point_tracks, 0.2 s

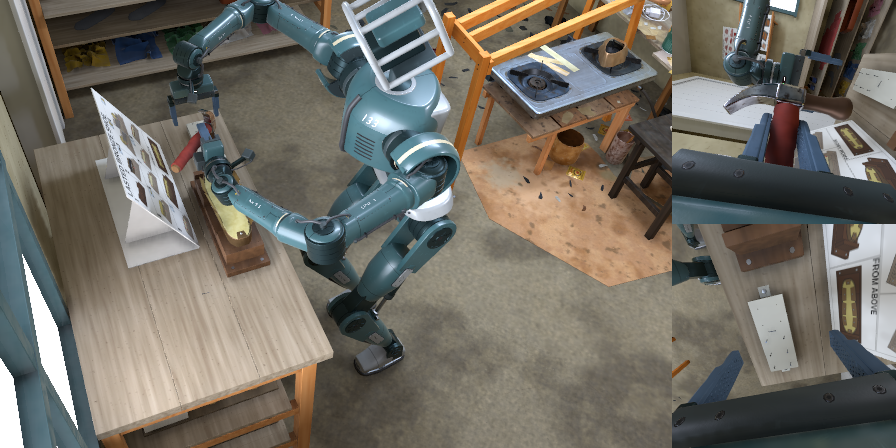R -398 -306 1932, -6 64 77, -92 27 -30, 107. L -343 -232 1742, -40 -72 57, -8 64 76, 31. Base. Camera 1476, 7 -64 -77
0: (190.2, 81.3, 1.840)
1: (216.4, 110.0, 1.951)
2: (172.6, 120.2, 1.913)
10: (215.0, 163.9, 1.674)
11: (201.8, 139.7, 1.762)
12: (200.4, 125.0, 1.723)
base: (0.000, 0.000, 0.000)

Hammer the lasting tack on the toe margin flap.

0: (190.5, 78.8, 1.829)
1: (210.2, 109.9, 1.933)
2: (179.6, 115.9, 1.909)
10: (214.9, 164.8, 1.674)
11: (201.3, 135.6, 1.749)
12: (200.9, 129.7, 1.733)
